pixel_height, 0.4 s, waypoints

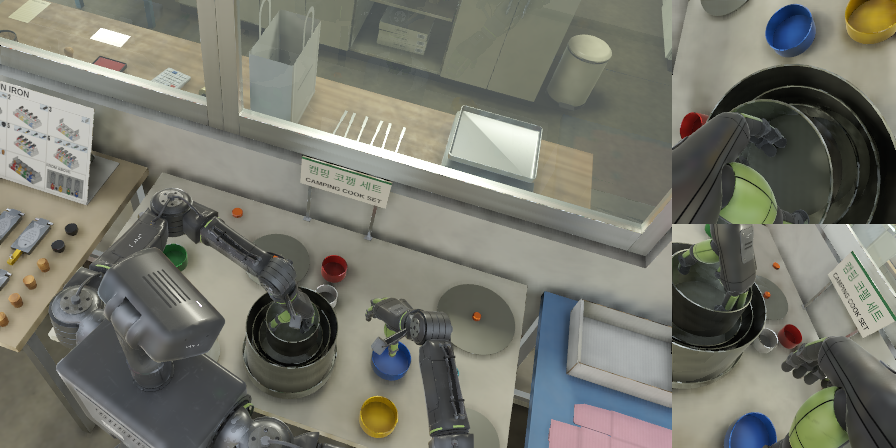R 217 1191 624, 0 100 0, -45 0 89, 84, tips 15 -3 125, 21 96 126, 3 97 125, -13 96 122, -27 94 107. L 0 1282 673, -36 92 -15, -86 -39 -34, 68, tips 12 -12 125, 21 -96 125, 4 -93 125, -10 -40 66, -22 -39 59. Base. Camera 1441, 7 78 62, 100 -9 0

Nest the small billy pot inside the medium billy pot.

R380333251500500500499t500500500i500500500m500501500r500500500l499503498 L285339102500500500527t502522498i500500500m499488497r500500500l500500500 B500500500
